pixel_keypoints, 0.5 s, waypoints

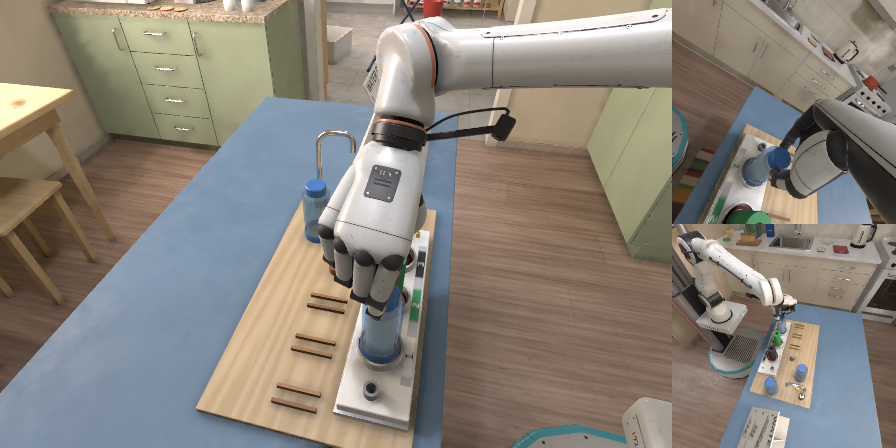R 65 91 537, 1 75 66, -39 62 -68, 20, tips 21 37 176, 22 95 178, 9 61 103, -14 57 91, -30 56 82. Base. Camera 606, -2 -75 -66

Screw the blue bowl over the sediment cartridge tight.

R555500498553592484541605514t501513497i501488497m500500491r500501492l500502493 B500500500
